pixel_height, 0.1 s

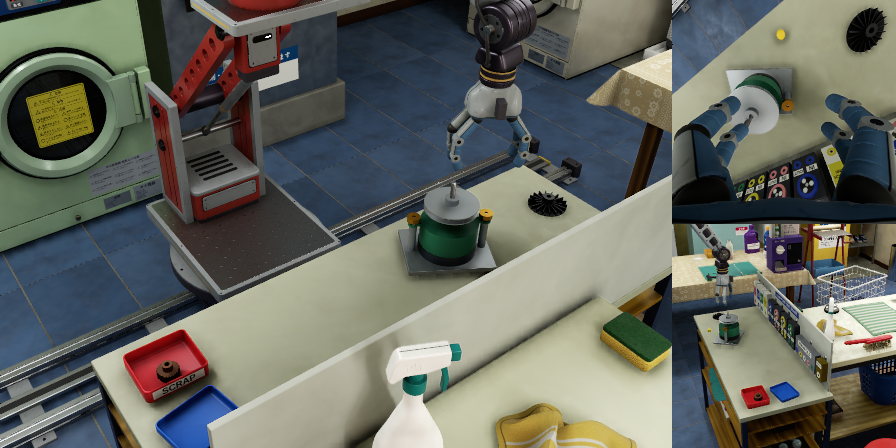R 272 715 1123, 0 100 0, 100 0 9, 95, tips 18 -56 147, 18 54 147, -18 54 146, -18 -54 147. Base. Camera 911, 0 61 79, 100 0 0

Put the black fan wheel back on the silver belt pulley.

R506156174500500500495t500503500i500498500m500498500r500502499 B500500500
